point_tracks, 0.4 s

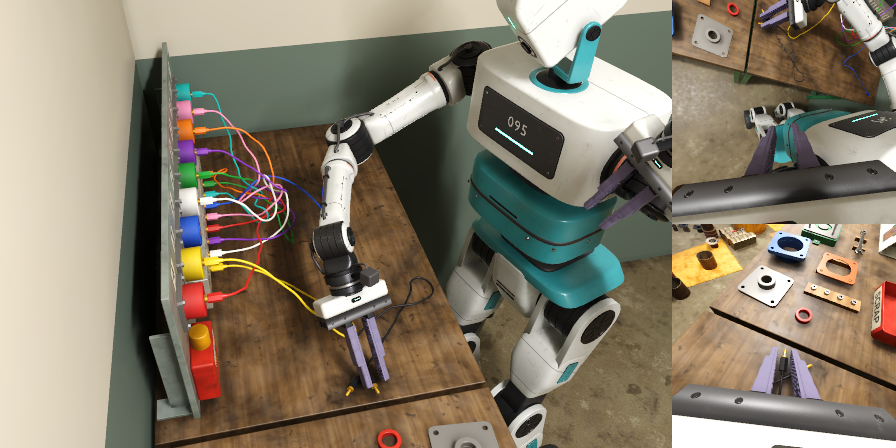R 69 275 1095, 29 95 12, -88 31 -36, 23. L 422 -20 963, -23 47 85, -48 -82 32, 28. Base. Camera 953, 0 -76 -65
0: (354.6, 313.4, 1.080)
1: (383.6, 370.6, 1.102)
2: (363.1, 380.2, 1.087)
10: (651.6, 169.3, 0.860)
11: (591.2, 198.3, 0.970)
12: (610.2, 223.0, 0.955)
base: (0.000, 0.000, 0.000)

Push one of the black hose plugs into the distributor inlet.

0: (351.0, 313.2, 1.096)
1: (379.6, 369.6, 1.118)
2: (359.3, 379.0, 1.103)
10: (651.6, 169.2, 0.860)
11: (591.1, 198.2, 0.970)
12: (610.2, 223.0, 0.955)
